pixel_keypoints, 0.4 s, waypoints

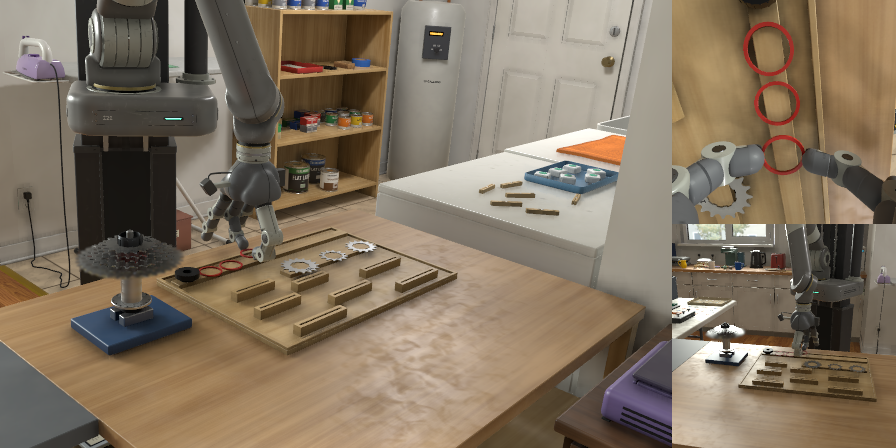R -156 52 1350, -7 94 32, -60 -30 74, 32, tips 0 -29 158, 30 112 167, 0 26 160, -30 114 166. Base. Camera 529, 7 -94 -32

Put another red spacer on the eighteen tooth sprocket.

R401404453401509456397498453t500503499i500492504m500496499r500491505 B500500500
